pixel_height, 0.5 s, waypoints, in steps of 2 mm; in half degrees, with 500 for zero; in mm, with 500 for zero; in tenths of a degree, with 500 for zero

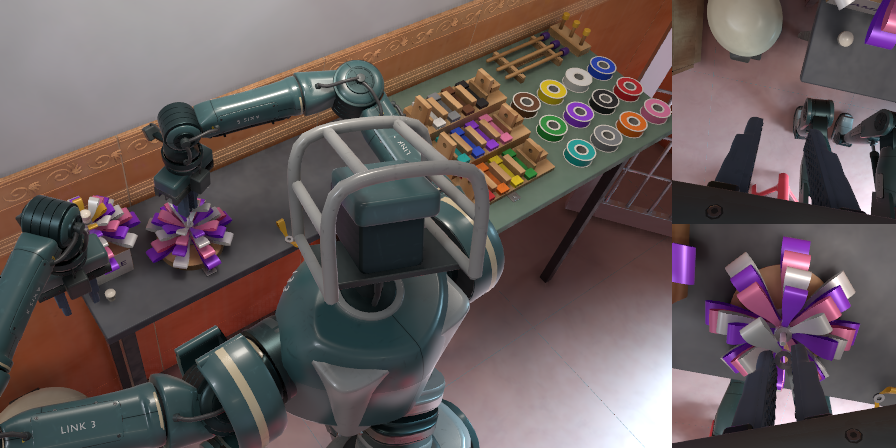R -164 1045 817, 0 100 0, 48 0 87, 14. L -299 994 575, 0 100 1, 82 0 57, 35. Base. Camera 1943, 9 79 60, 99 -11 0

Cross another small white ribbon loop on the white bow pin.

R186209443500500500499 L079299474 B500500500
